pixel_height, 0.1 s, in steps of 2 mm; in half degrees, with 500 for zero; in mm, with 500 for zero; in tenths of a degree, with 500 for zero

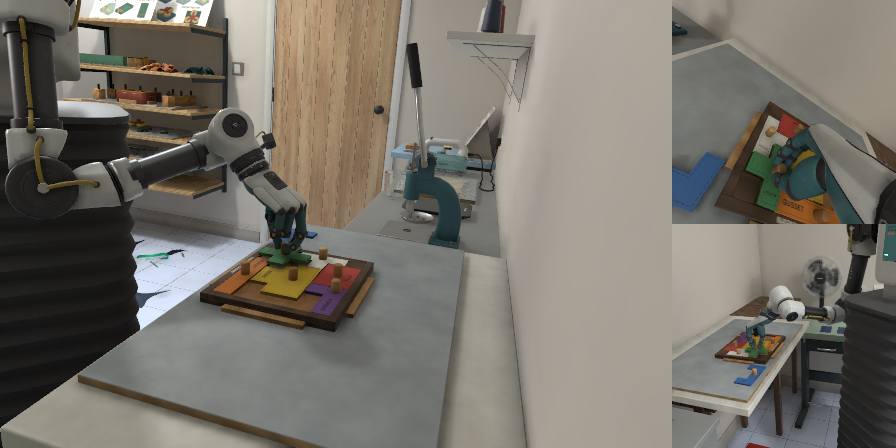R -72 305 834, 3 100 4, 92 -1 -40, 7, tips 15 35 125, 24 57 126, 6 58 125, -10 42 57, -22 42 52. Base. Camera 1204, 2 30 95, 100 -8 0

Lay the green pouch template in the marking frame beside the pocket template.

R284245447500500500493t502510497i499494498m500495498r500500500l500499500 B500500500
